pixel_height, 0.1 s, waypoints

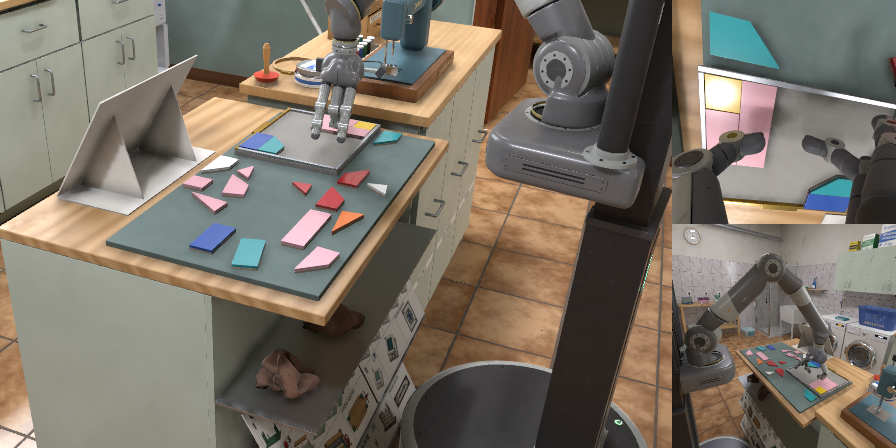R 43 691 1788, -2 100 -4, -23 -4 -97, 44, tips 0 -35 158, 30 115 164, 0 32 160, -30 115 164. Base. Camera 756, 2 48 88, 100 -5 0

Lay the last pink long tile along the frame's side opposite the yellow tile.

R335131070499475499499t500501500i500509493m500500500r500509493 B500500500
